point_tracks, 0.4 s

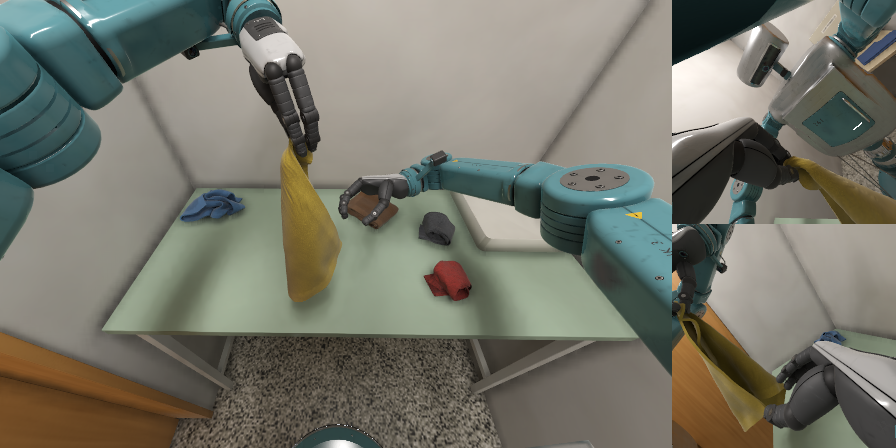R 42 -19 499, -51 76 -40, -85 -38 36, 34, tips 15 22 124, 21 71 126, 4 72 125. L -43 -102 303, 30 82 48, -43 -33 84, 0, tips 16 -39 125, 21 -53 126, 5 -48 126. Base. Head -5 46. Camera 1365, 0 -69 -72
0: (380.4, 174.1, 0.547)
1: (367.0, 218.6, 0.489)
2: (343.9, 209.1, 0.509)
3: (0.015, 0.022, 0.124)
4: (0.021, 0.071, 0.126)
5: (0.004, 0.072, 0.125)
10: (257.9, 25.5, 0.246)
11: (298.5, 141.5, 0.312)
12: (303.6, 142.2, 0.295)
13: (0.016, -0.039, 0.125)
14: (0.021, -0.053, 0.126)
15: (0.005, -0.048, 0.126)
base: (0.000, 0.000, 0.000)
head: (-0.088, 0.803)

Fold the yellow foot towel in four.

0: (380.4, 174.1, 0.547)
1: (367.1, 218.6, 0.489)
2: (343.8, 209.1, 0.509)
5: (0.004, 0.071, 0.125)
10: (257.9, 25.3, 0.246)
11: (298.5, 141.4, 0.312)
12: (303.5, 142.2, 0.295)
13: (0.020, -0.074, 0.108)
14: (0.019, -0.029, 0.114)
15: (0.005, -0.035, 0.119)
